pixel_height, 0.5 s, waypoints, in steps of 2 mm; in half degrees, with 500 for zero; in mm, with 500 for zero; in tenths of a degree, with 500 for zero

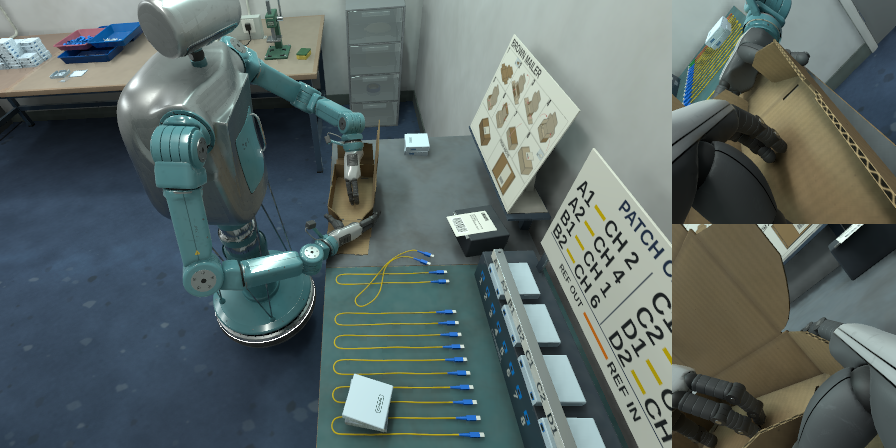R -11 788 783, 4 11 99, 100 5 -5, 96, tips -1 -26 114, 29 136 103, 5 126 121. L 3 804 895, 7 100 -1, 2 0 100, 83, tips 15 2 124, 20 -96 125, 4 -97 125. Base. Camera 1621, -5 73 68, 100 7 0

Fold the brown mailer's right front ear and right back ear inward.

R350211415505501498499t498503501i488492507m500501500 L351178435501501499503t501502500i501500500m500500500 B500500500
